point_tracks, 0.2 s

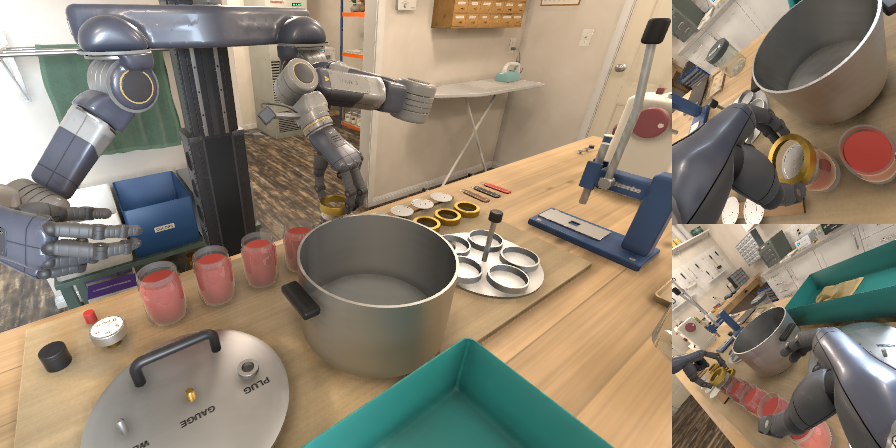R -299 2 481, 62 -7 78, 76 33 -56, 79, tips 15 0 124, 23 94 125, 6 94 125, -10 40 66, -21 39 60. L 0 -47 710, 0 86 51, -76 -33 56, 58, tips 15 -11 124, 24 -84 125, 6 -83 125, -10 -43 56, -22 -42 51. Base. Camera 450, 0 -86 -50
0: (-9.4, 231.9, 0.387)
1: (98.8, 212.6, 0.509)
2: (128.7, 237.3, 0.453)
3: (0.015, 0.000, 0.124)
4: (0.023, 0.094, 0.125)
5: (0.006, 0.094, 0.125)
6: (-0.010, 0.040, 0.066)
7: (-0.021, 0.039, 0.060)
10: (335.0, 140.6, 0.650)
11: (320.7, 194.1, 0.732)
12: (350.3, 205.5, 0.689)
13: (0.015, -0.011, 0.124)
14: (0.024, -0.084, 0.125)
15: (0.006, -0.083, 0.125)
16: (-0.010, -0.043, 0.056)
17: (-0.022, -0.042, 0.051)
base: (0.000, 0.000, 0.000)

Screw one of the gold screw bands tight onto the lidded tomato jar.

0: (-9.0, 231.5, 0.387)
1: (99.1, 212.4, 0.509)
2: (129.0, 237.1, 0.453)
3: (0.015, -0.001, 0.124)
6: (-0.010, 0.040, 0.067)
10: (324.6, 141.6, 0.666)
11: (321.1, 198.6, 0.737)
12: (344.4, 203.6, 0.697)
13: (0.016, -0.034, 0.121)
14: (0.023, -0.072, 0.124)
15: (0.006, -0.071, 0.123)
16: (-0.010, -0.043, 0.055)
17: (-0.021, -0.041, 0.052)
